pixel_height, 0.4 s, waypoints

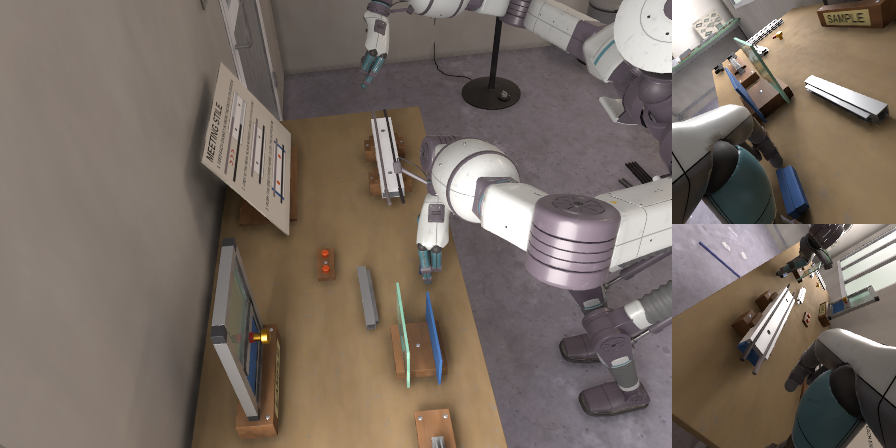R -3 881 1455, -44 90 -2, 2 -2 -100, 47, tips 22 12 153, 22 104 155, 9 55 93. L 116 1004 839, -1 100 0, 13 0 99, 47, tips 21 -12 153, 21 -104 154, 9 -54 93. Base. Camera 1024, -7 71 70, 100 10 0

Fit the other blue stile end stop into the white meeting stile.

R363074143500500500501t500500501i500500500m500500501 L427261019500500500490t500493500i500508500m500500500
